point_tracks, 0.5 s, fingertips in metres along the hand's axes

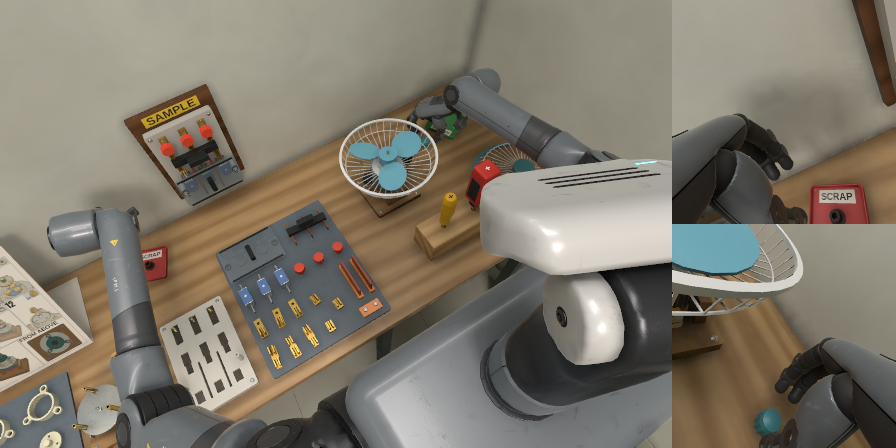R 245 -244 1139, 9 50 86, -86 -40 32, 43, tips 17 16 124, 26 77 125, 6 76 125, -13 40 67. L -485 35 930, 9 49 87, 66 62 -42, 40, tips 17 -19 123, 26 -75 125, 6 -75 125, -13 -40 67. Base. Camera 928, -9 -49 -87
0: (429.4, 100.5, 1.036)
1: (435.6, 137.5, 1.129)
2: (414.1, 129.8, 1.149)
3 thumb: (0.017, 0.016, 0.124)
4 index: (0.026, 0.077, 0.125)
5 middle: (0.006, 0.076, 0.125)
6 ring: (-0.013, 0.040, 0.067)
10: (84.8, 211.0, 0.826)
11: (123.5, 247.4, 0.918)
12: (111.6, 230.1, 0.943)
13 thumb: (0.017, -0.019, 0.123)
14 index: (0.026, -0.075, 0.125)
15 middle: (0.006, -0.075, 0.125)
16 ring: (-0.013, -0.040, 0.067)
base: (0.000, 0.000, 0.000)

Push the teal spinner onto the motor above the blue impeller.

0: (428.5, 106.6, 1.054)
1: (428.4, 140.2, 1.153)
2: (419.7, 137.1, 1.162)
3 thumb: (0.017, 0.029, 0.123)
4 index: (0.025, 0.061, 0.125)
5 middle: (0.006, 0.061, 0.125)
6 ring: (-0.013, 0.040, 0.066)
10: (84.8, 211.0, 0.826)
11: (123.5, 247.2, 0.918)
12: (111.7, 230.2, 0.943)
13 thumb: (0.017, -0.018, 0.123)
14 index: (0.026, -0.075, 0.124)
15 middle: (0.006, -0.075, 0.124)
16 ring: (-0.013, -0.040, 0.068)
